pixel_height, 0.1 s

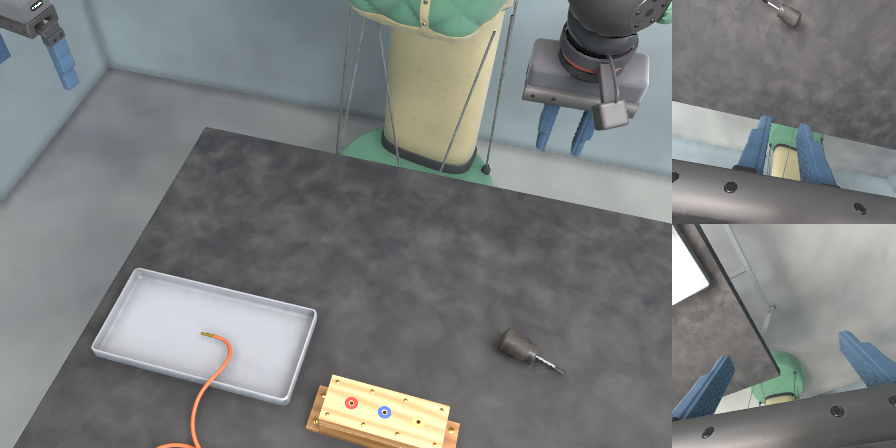R -402 552 703, 0 100 0, -89 0 46, 110. L 251 533 540, 3 100 9, -96 0 27, 28. Camera 824, -1 79 62, 100 1 0

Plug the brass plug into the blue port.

R033063273500500500500 L515162271505487499499
